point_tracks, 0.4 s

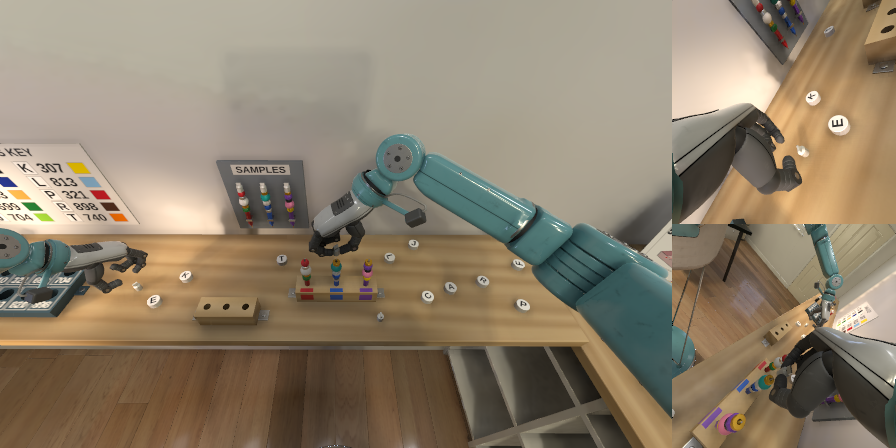R -1 58 512, 0 71 71, -99 12 -12, 2, tips 18 34 106, 19 58 108, 7 45 63. L -478 126 605, 0 71 71, -50 61 -61, 14, tips 17 -27 107, 17 -67 108, 6 -44 74. Base. Head 0 45. Camera 548, 0 -71 -71
0: (334.4, 206.7, 0.427)
1: (339.9, 251.9, 0.513)
2: (328.7, 253.4, 0.510)
3: (0.018, 0.034, 0.106)
4: (0.019, 0.058, 0.108)
5: (0.007, 0.045, 0.063)
10: (95.0, 243.8, 0.520)
11: (121.2, 283.0, 0.595)
12: (135.7, 272.2, 0.615)
13: (0.017, -0.027, 0.107)
14: (0.017, -0.067, 0.108)
15: (0.006, -0.044, 0.074)
base: (0.000, 0.000, 0.000)
head: (0.000, 0.785)

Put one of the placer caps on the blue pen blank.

0: (335.2, 210.8, 0.433)
1: (339.9, 254.8, 0.519)
2: (330.0, 256.2, 0.517)
3: (0.018, 0.037, 0.104)
4: (0.020, 0.052, 0.105)
10: (95.2, 243.7, 0.520)
11: (121.3, 283.0, 0.595)
12: (135.8, 272.2, 0.615)
13: (0.017, -0.026, 0.107)
